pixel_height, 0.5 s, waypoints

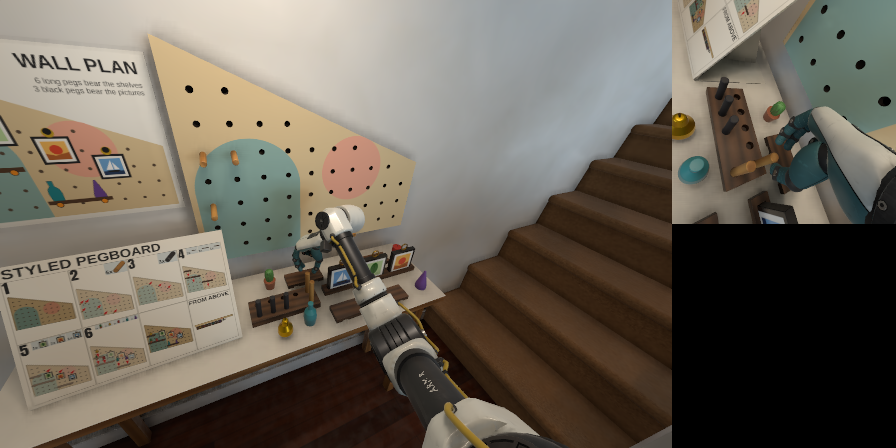R -48 523 580, 0 100 0, -94 0 35, 26, tips 15 26 124, 24 67 125, 6 68 125, -10 40 66, -21 39 59. Base. Head -40 26. Camera 647, 4 52 85, 100 -8 0

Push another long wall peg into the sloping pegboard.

R307276087500501500501t500500500i500500500m500500500l500500500 B500500500
